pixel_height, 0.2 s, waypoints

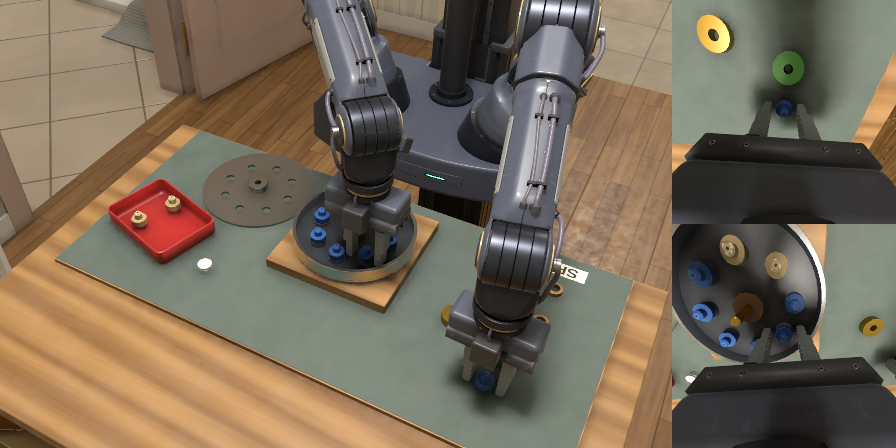R 38 764 748, 0 100 0, 87 0 -49, 35. L 187 791 547, 0 100 0, 86 0 -51, 35. Base. Camera 822, -1 69 73, 100 1 0

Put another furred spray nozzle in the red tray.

R365250059500500500500 L485377029500498500465 B500500500
